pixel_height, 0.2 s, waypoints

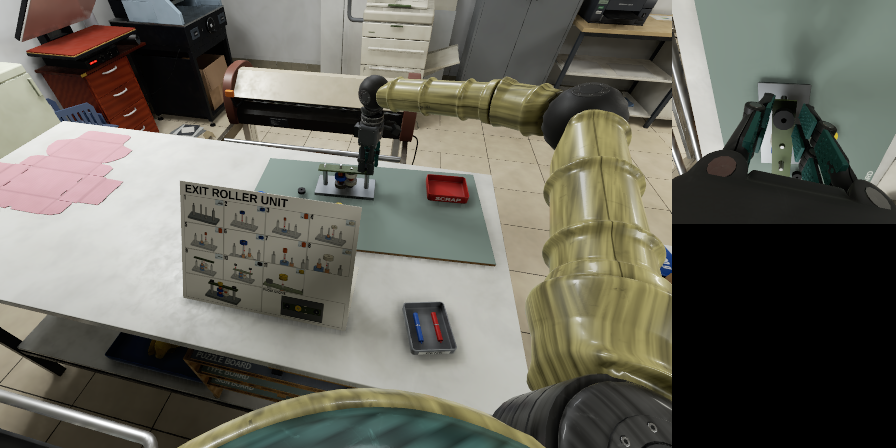R 103 602 852, 0 100 0, -38 0 -93, 35. Base. Head -24 46. Camera 721, 0 72 70, 100 0 0

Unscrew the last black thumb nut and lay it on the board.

R367163119500500500465 B500500500 E500500
